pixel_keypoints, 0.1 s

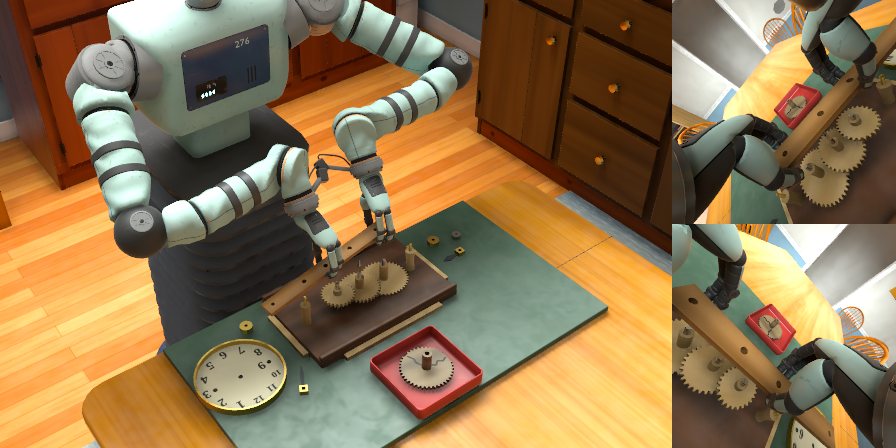R -18 77 1666, 3 77 64, 58 51 -64, 28, tips 10 18 104, 18 58 105, 3 59 106. L 78 17 1727, 4 80 60, -49 -51 71, 29, tips 13 -19 104, 20 -61 105, 5 -60 106. Base. Camera 1264, -3 -77 -63

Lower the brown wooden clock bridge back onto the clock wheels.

R508470512506537508515550514t504513497i500494498m500496499 L558425518553490517564508520t500500500i500501500m500500500 B500500500
